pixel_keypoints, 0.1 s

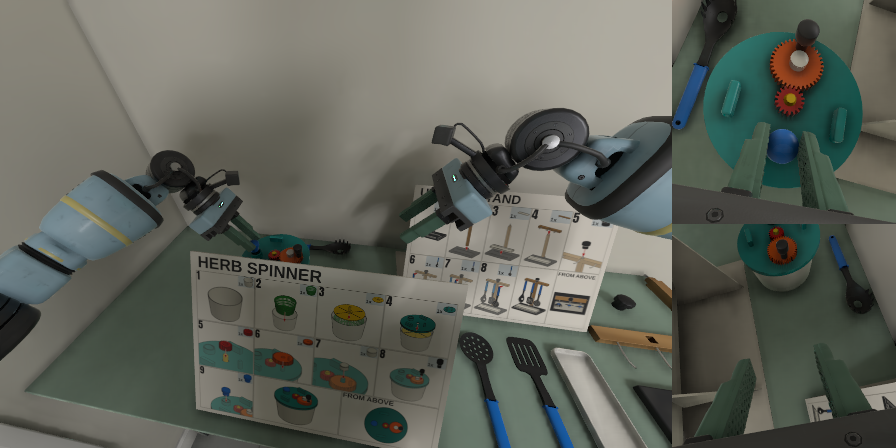R 129 1 416, -61 52 60, 19 -64 75, 49. L -198 40 547, 57 66 49, -8 64 -77, 24. Base. Head -3 40. Camera 537, 0 -76 -64

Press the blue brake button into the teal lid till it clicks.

R635437500 L374471501415529519418520484 B500500500
